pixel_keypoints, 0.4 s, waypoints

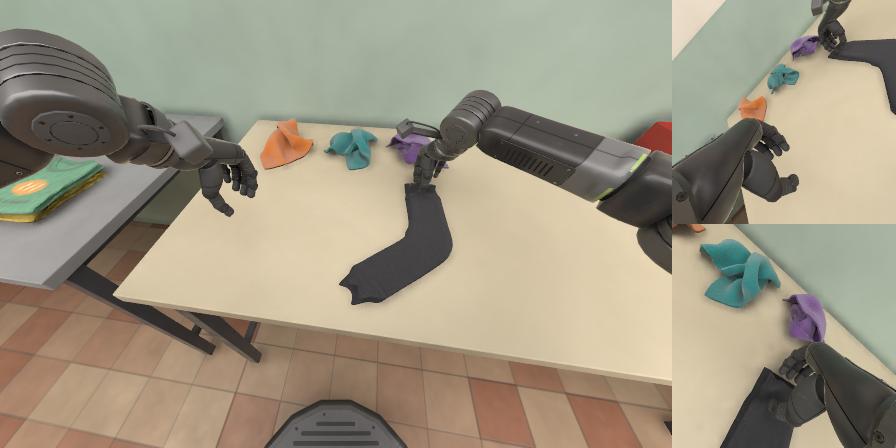R 222 -107 591, -1 72 69, 12 -68 72, 40, tips 15 19 124, 21 74 125, 4 74 125, -13 74 122, -27 76 109. L -171 -43 393, -1 66 75, -39 69 -61, 37, tips 15 -21 124, 21 -72 125, 4 -73 125, -13 -73 121, -28 -75 109. Base. Head 0 34. Camera 400, 0 -66 -75

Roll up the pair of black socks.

R595380516583456513580434519t500500500i500501500m500500500r499500500l500500500 L374364500390480496413447504t500500500m500501499r500500500l500500500 B500500500 E500500
